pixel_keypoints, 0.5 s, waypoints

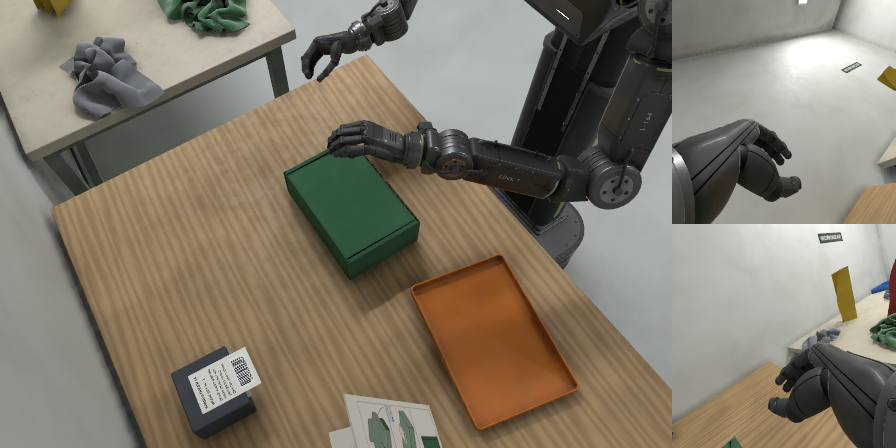R -46 -319 1206, -41 91 -5, -91 -40 13, 16, tips 12 25 105, 17 54 106, 3 53 105, -10 54 102, -23 56 92. L 5 -138 1016, -86 24 46, 51 48 71, 24, tips 13 -21 105, 18 -57 105, 3 -58 106, -11 -58 103, -23 -60 92. Base. Camera 1872, -6 -49 -87

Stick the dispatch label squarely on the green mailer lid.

R501201500484279500471272500t500499500i500500500l500500500 L611431405546495332545476324t499501500m500500499r500499500l500500500 B500500500
